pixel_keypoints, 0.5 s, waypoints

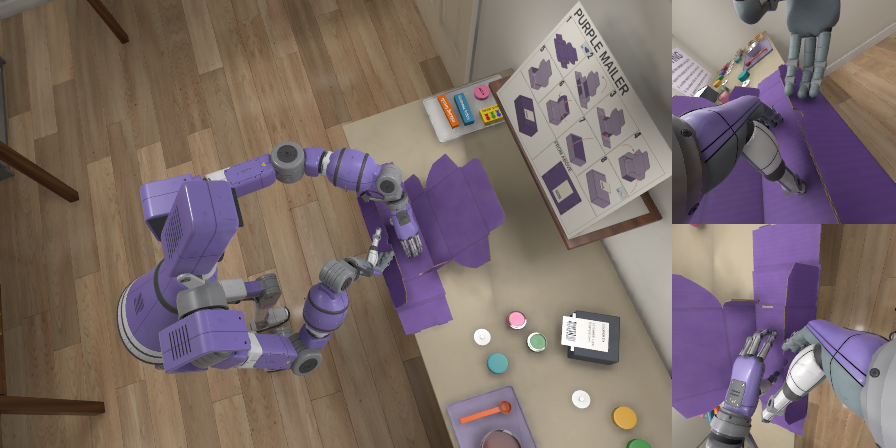R 138 58 1562, 46 -75 47, 34 64 69, 96, tips 15 -12 123, 23 98 127, 4 106 125, -13 107 121. L 205 41 1656, 17 36 92, -35 -85 39, 96, tips 16 9 123, 21 -106 124, 4 -107 125, -13 -107 122. Base. Camera 1599, -15 -34 -93

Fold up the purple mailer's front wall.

R522587502534519493545550498t500500500i500510496m500501500r501500501 L563500506557496505572544506t499499500i500500500m502499500
